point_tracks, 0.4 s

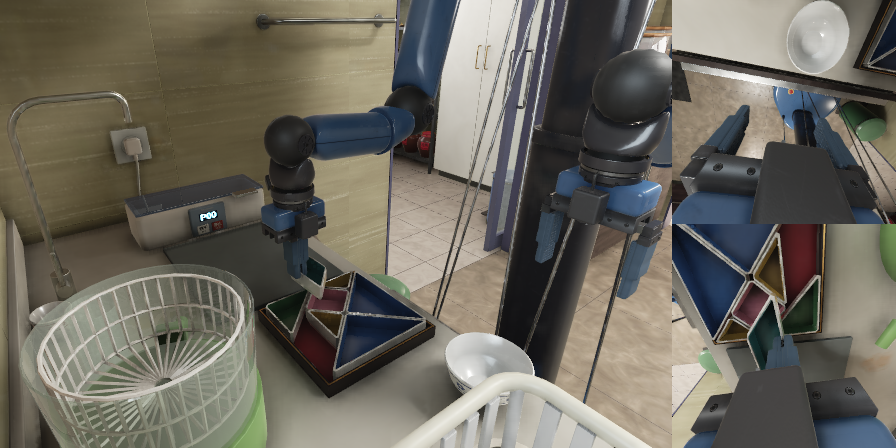R -68 76 727, 1 90 44, -77 28 -57, 2. L 319 56 541, 1 90 43, -58 -34 74, 94. Base. Camera 473, -1 -90 -43
0: (292.1, 203.3, 0.675)
1: (301.2, 265.0, 0.733)
2: (290.5, 269.5, 0.720)
10: (607.4, 178.1, 0.490)
11: (541.1, 249.4, 0.584)
12: (631.4, 286.9, 0.499)
base: (0.000, 0.000, 0.000)

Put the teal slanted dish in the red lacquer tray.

0: (295.0, 231.7, 0.600)
1: (304.5, 298.6, 0.657)
2: (293.3, 303.4, 0.646)
10: (607.4, 178.3, 0.490)
11: (541.0, 249.5, 0.584)
12: (631.4, 287.0, 0.499)
